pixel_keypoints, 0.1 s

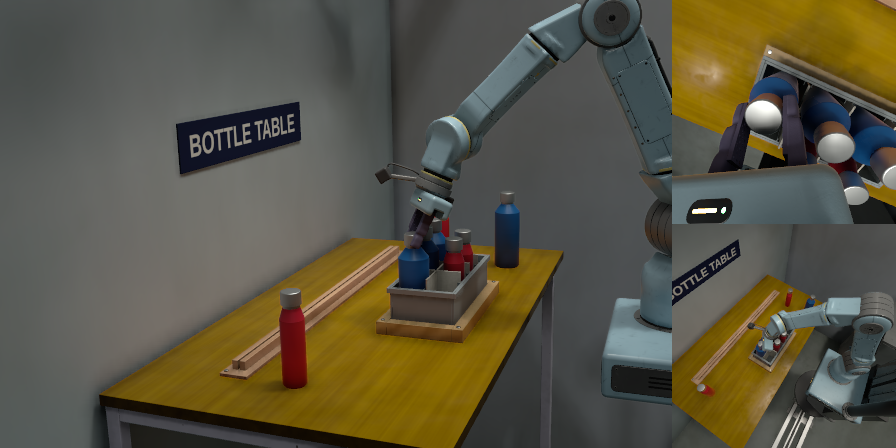R 137 23 1472, -39 91 11, -20 -20 96, 31. Base. Camera 515, -4 -98 -22

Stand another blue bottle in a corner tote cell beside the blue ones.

R600430500578526496568514505 B500500500
